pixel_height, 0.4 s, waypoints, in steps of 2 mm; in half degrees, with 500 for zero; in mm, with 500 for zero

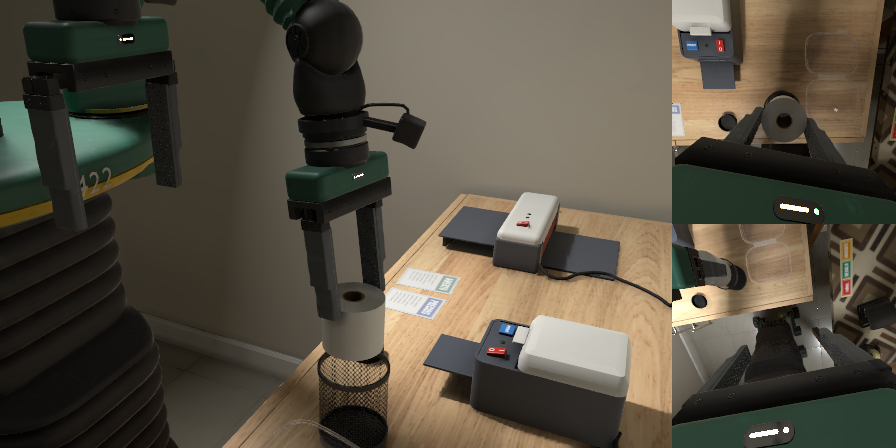R -187 167 494, 0 100 0, -41 0 -91, 110. L 17 303 559, 11 99 -9, -64 -1 -77, 66. Camera 1292, 0 37 93, 100 0 0

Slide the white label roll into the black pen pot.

R123191562500500500500 L352312481500500500490
